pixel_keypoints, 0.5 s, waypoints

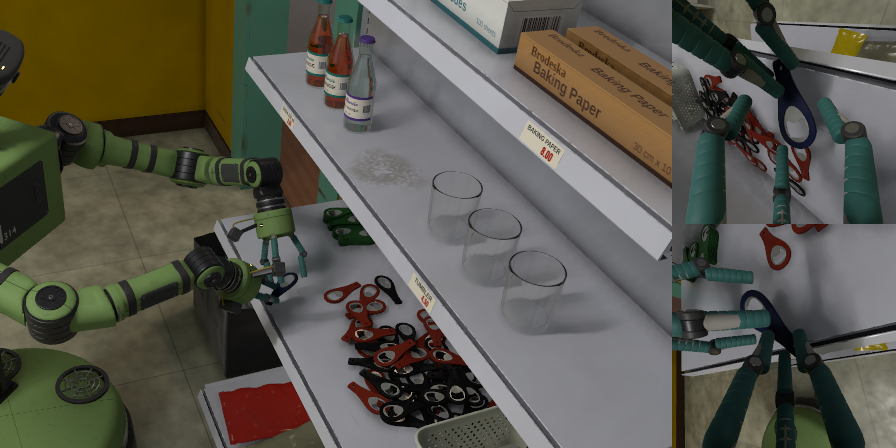R -141 147 1755, 47 28 83, 58 61 -54, 23. L -109 115 1784, 19 98 -1, -77 16 62, 73. Camera 1896, 9 -82 -57

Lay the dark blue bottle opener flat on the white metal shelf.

R401583500428594499437612501 L438497500435582498462575502
